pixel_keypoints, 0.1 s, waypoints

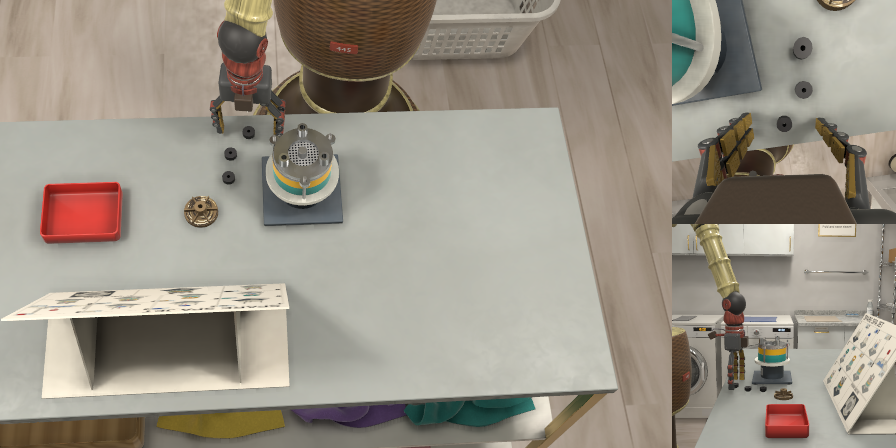R -171 -188 1771, -5 45 89, -100 -7 -2, 99. Base. Camera 1522, 5 -45 -89

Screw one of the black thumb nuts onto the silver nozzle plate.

R410303500428358500395355500 B500499500
